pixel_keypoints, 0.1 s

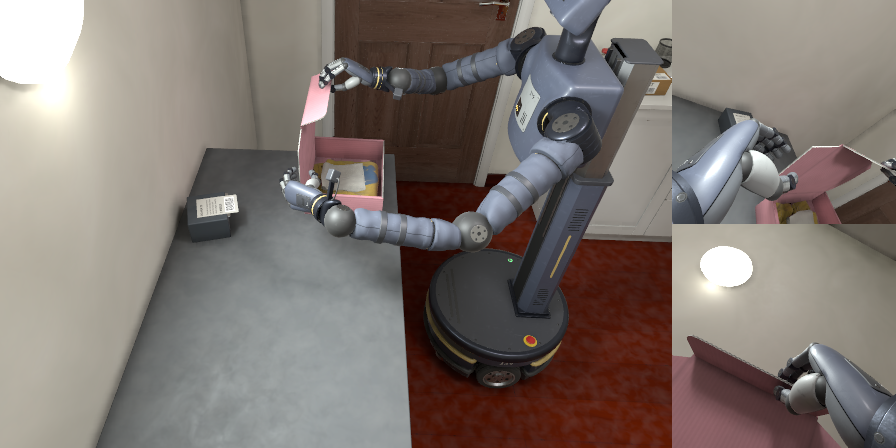R -31 -388 1463, -88 45 15, -44 -65 -62, 0, tips 16 40 123, 22 54 125, 4 54 126, -13 53 122, -28 53 110. L -85 -129 1324, 5 -54 84, 100 4 -3, 30, tips 15 -25 124, 21 -70 126, 4 -69 126, -12 -70 122, -28 -71 109. Base. Camera 1879, 1 -71 -70

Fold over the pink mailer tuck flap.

R525267504489301504485292504t499507498i499494497m500496498r501496498l501497499 L460459501474424501457424501t500499500i500500500m500500500r500500500l500501500 B500500500
